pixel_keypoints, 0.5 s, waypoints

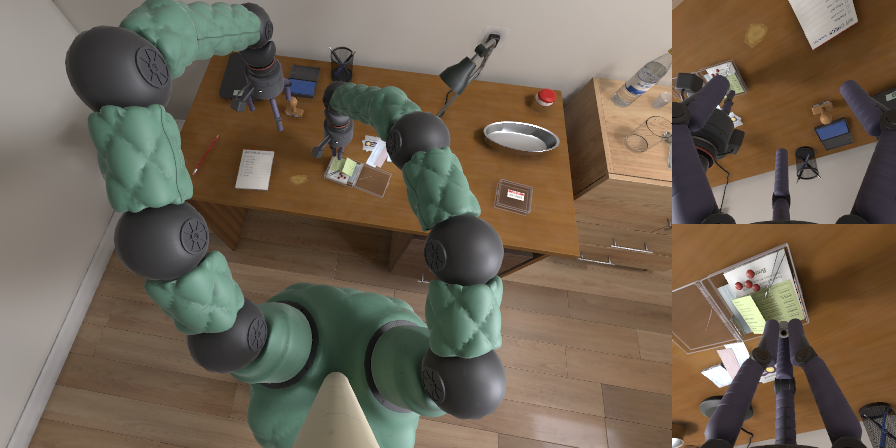R 7 -222 1031, 0 37 93, -99 -13 5, 11. L -163 -293 858, 0 37 93, -99 -15 6, 102. Camera 947, 0 -37 -93

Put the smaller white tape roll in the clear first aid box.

R503367526506401524499400523 L428279500415328500460338500
